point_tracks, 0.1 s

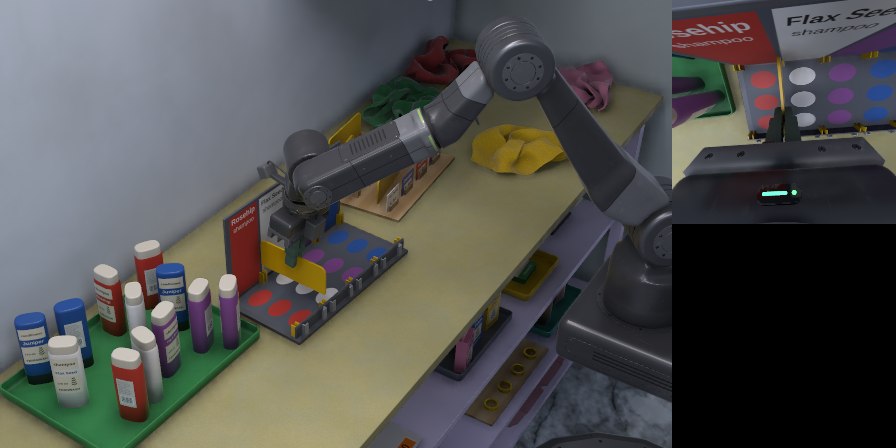R -75 60 1834, -13 75 65, 60 -46 65, 2. Base. Camera 1212, 0 -82 -58
0: (300.1, 205.5, 1.756)
1: (288.4, 260.1, 1.827)
2: (296.4, 253.9, 1.841)
base: (0.000, 0.000, 0.000)

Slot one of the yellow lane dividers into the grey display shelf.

0: (300.6, 206.2, 1.757)
1: (289.1, 260.3, 1.829)
2: (296.4, 254.8, 1.842)
